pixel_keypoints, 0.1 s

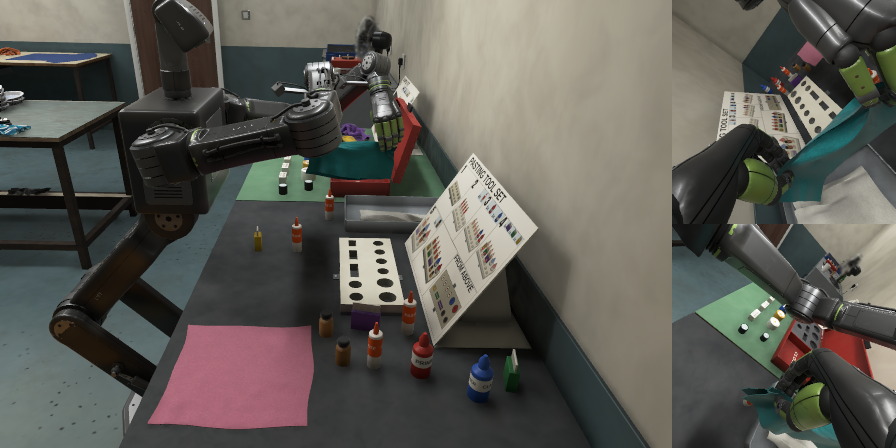R -47 -214 1285, 5 90 44, -2 -44 90, 3, tips 15 42 122, 21 60 124, 4 61 124, -12 58 122, -28 60 109. L 131 -217 1299, 17 88 44, -3 -44 90, 0, tips 16 -44 122, 20 -60 125, 4 -59 125, -12 -56 122, -27 -57 109. Base. Camera 620, 2 -90 -44

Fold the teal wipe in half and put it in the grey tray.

R490315520493381522493379516t501504499i500496499m500499499r500500500l500500500 L550316519556377521557381515t500495498i501504499m500502499r500500500l500500500 B500500500
